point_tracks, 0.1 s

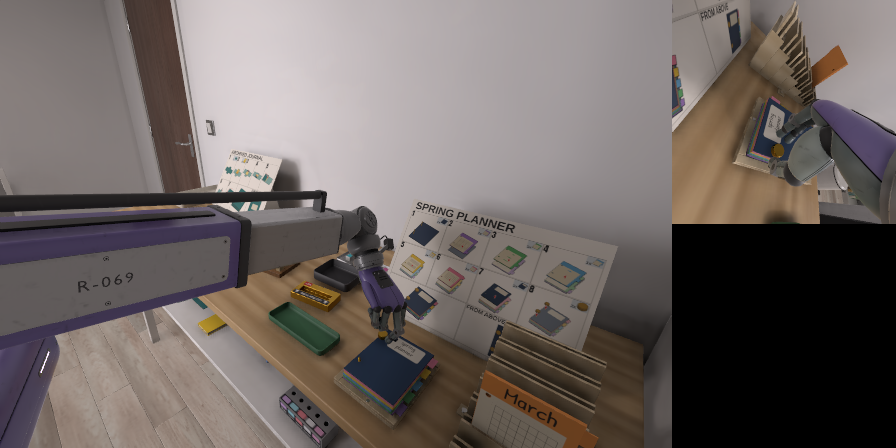R 103 224 650, -9 95 31, 54 31 -78, 32, tips 15 24 122, 23 71 123, 6 71 123, -8 31 77, -18 32 69. Base. Camera 517, 1 -92 -38
0: (391.9, 278.3, 0.612)
1: (375.7, 321.8, 0.670)
2: (392.0, 336.0, 0.629)
3: (0.015, 0.024, 0.122)
4: (0.023, 0.071, 0.123)
5: (0.006, 0.071, 0.123)
6: (-0.008, 0.031, 0.077)
7: (-0.018, 0.032, 0.069)
base: (0.000, 0.000, 0.000)

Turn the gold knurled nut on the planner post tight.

0: (387.0, 277.0, 0.616)
1: (371.0, 325.0, 0.661)
2: (394.7, 332.1, 0.640)
5: (0.006, 0.072, 0.123)
6: (-0.009, 0.031, 0.078)
7: (-0.018, 0.032, 0.070)
